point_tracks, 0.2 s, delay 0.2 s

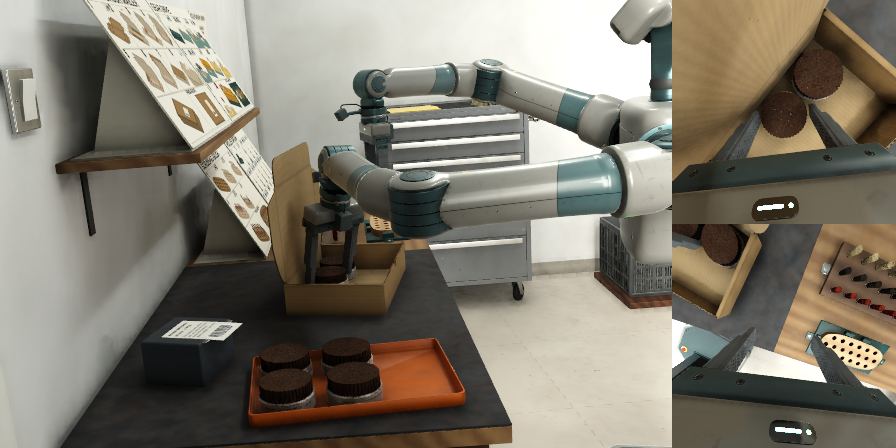R 107 -90 1890, 9 97 22, -21 -20 96, 100. L -16 106 1650, -8 90 44, 81 -20 55, 88. Base. Camera 519, -8 -97 -23
0: (374.1, 139.8, 1.863)
1: (384.0, 191.2, 1.833)
2: (371.6, 183.7, 1.947)
10: (332.2, 222.4, 1.597)
11: (347.6, 265.8, 1.680)
12: (307.4, 277.1, 1.620)
base: (0.000, 0.000, 0.000)

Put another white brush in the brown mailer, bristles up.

0: (374.0, 139.8, 1.863)
1: (384.0, 191.2, 1.833)
2: (371.6, 183.6, 1.947)
10: (331.3, 202.5, 1.576)
11: (346.9, 247.4, 1.658)
12: (306.2, 258.3, 1.599)
